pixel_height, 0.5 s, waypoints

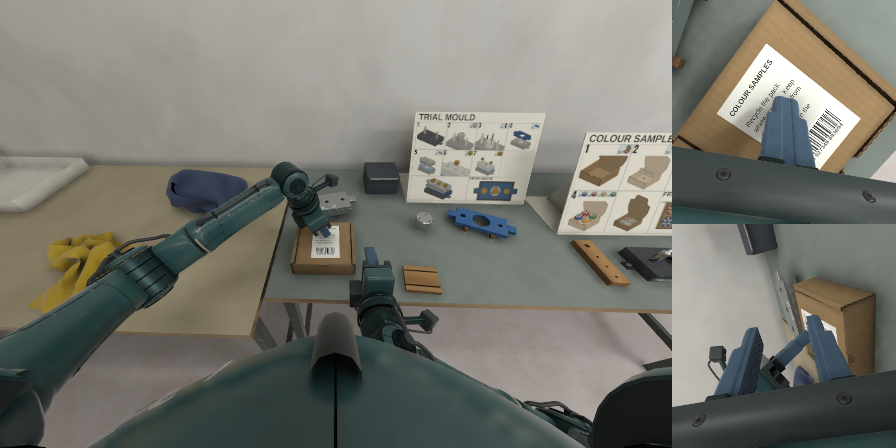R 70 396 272, 2 34 94, -1 94 -34, 40. L -29 463 417, 32 94 15, 42 1 -91, 0. Base. Head 0 46. Camera 536, 0 72 70, 100 0 0

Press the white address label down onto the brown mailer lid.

R368261140 L325235064500500500500 B500500500
